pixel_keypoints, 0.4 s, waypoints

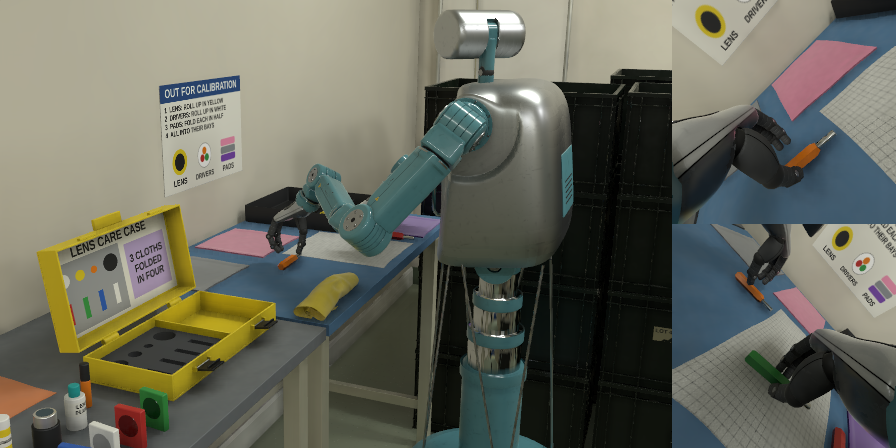R 86 42 2160, 0 97 25, -96 -7 27, 18, tips 15 31 124, 21 63 124, 4 63 125. L -124 64 2058, -1 97 26, 93 10 -36, 38, tips 15 -20 124, 21 -73 125, 4 -73 125. Base. Camera 1462, 1 -97 -26

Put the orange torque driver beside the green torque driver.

R533460508536524508528522508t501513496i500493498m500496499 L453475502465543502443539503t500500500i500500500m500500500 B500501500
